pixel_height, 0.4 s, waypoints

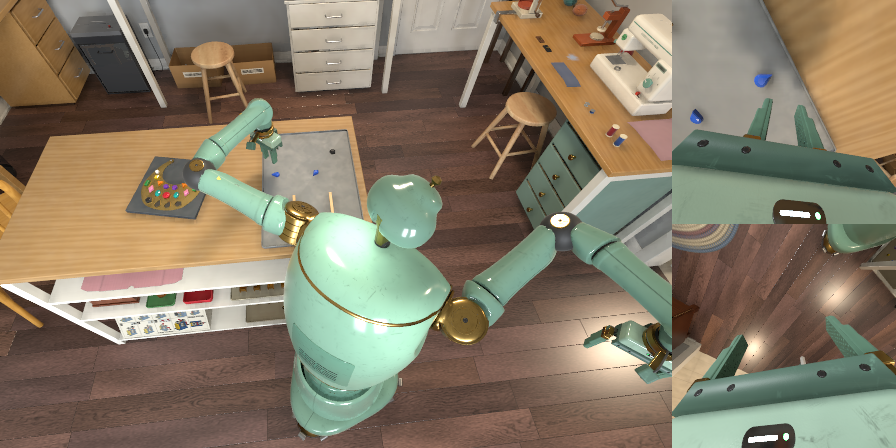R 634 816 173, 0 100 0, -83 0 56, 110. L -239 949 909, 1 100 0, -80 0 61, 32. Base. Camera 1009, 0 84 54, 100 0 0

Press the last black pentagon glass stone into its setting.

L308147062500500499500 B500500500
